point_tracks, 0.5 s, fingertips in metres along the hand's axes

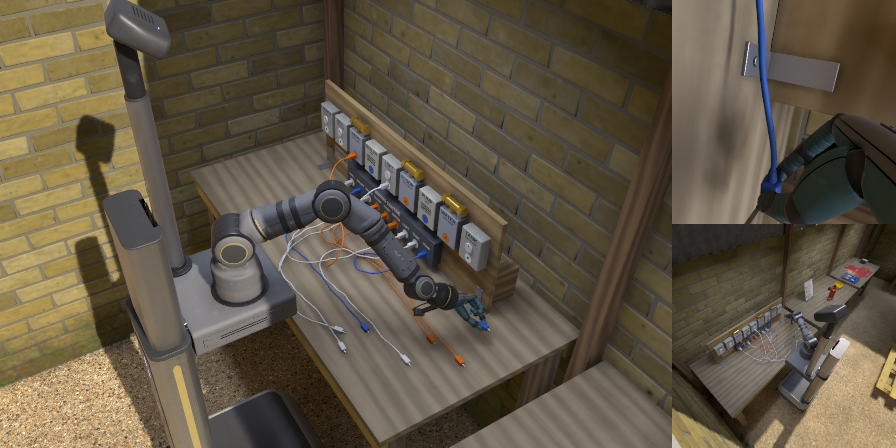R 382 260 1680, 60 80 3, 63 -49 60, 4, tips 12 26 104, 13 48 106, 5 37 55. Base. Camera 1318, -1 -78 -63
0: (453.3, 285.8, 1.676)
1: (478.3, 324.9, 1.672)
2: (482.8, 319.7, 1.687)
3 thumb: (0.012, 0.026, 0.104)
4 index: (0.013, 0.048, 0.106)
5 middle: (0.005, 0.037, 0.055)
base: (0.000, 0.000, 0.000)

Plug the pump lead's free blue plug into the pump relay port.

0: (434.8, 276.9, 1.632)
1: (464.1, 313.0, 1.639)
2: (466.7, 308.0, 1.653)
3 thumb: (0.013, 0.038, 0.101)
4 index: (0.015, 0.037, 0.102)
5 middle: (0.005, 0.038, 0.053)
